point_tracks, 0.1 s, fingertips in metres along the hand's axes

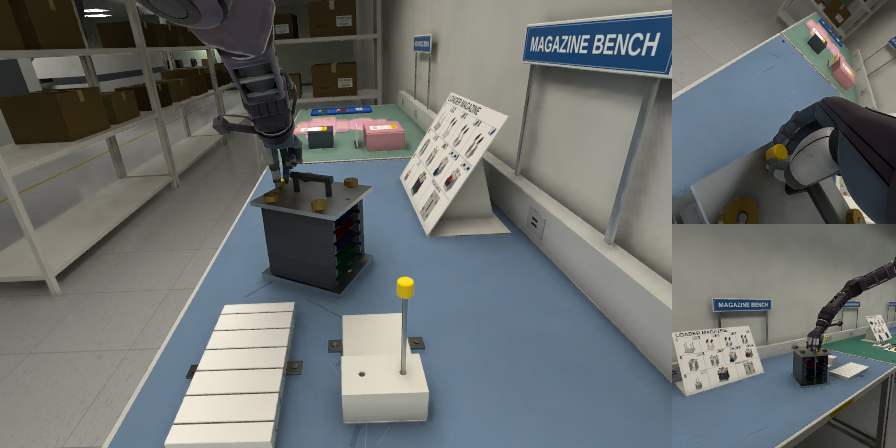R -108 -82 729, 5 89 46, 1 -46 89, 15, tips 15 29 103, 19 57 105, 3 55 103, -8 34 55, -18 33 50. Base. Camera 415, -6 -90 -43
0: (271.1, 117.0, 0.674)
1: (277.7, 183.8, 0.714)
2: (280.2, 177.3, 0.745)
3 thumb: (0.015, 0.029, 0.103)
4 index: (0.019, 0.057, 0.105)
5 middle: (0.003, 0.055, 0.103)
6 ring: (-0.008, 0.034, 0.055)
7 little: (-0.018, 0.033, 0.050)
base: (0.000, 0.000, 0.000)

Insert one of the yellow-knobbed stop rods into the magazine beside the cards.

0: (271.1, 117.1, 0.674)
1: (277.4, 184.6, 0.711)
2: (280.4, 176.7, 0.748)
3 thumb: (0.015, 0.025, 0.103)
4 index: (0.019, 0.060, 0.105)
5 middle: (0.003, 0.059, 0.103)
6 ring: (-0.009, 0.034, 0.055)
